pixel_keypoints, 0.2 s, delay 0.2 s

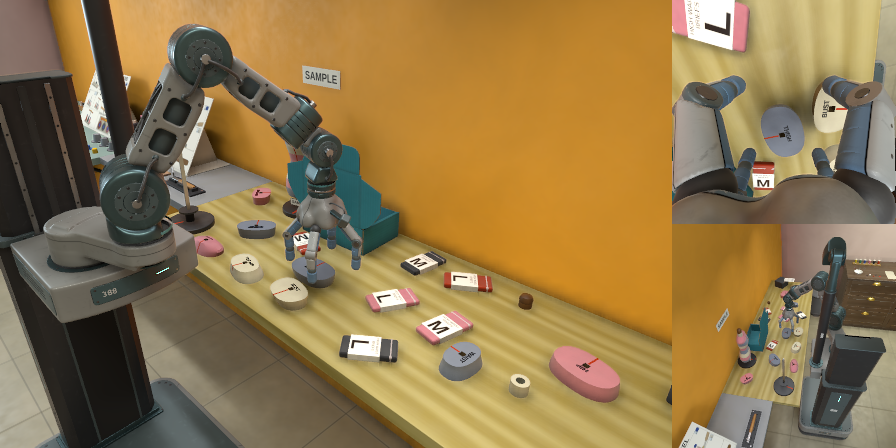R -30 78 1102, 0 90 44, -97 -11 23, 133, tips 0 -76 158, 76 0 157, 0 76 157, -76 0 157. Base. Camera 634, -1 -90 -44

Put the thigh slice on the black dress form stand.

R486487507518564509457553506t500500500i500500500m500500500r500500500 B500500500
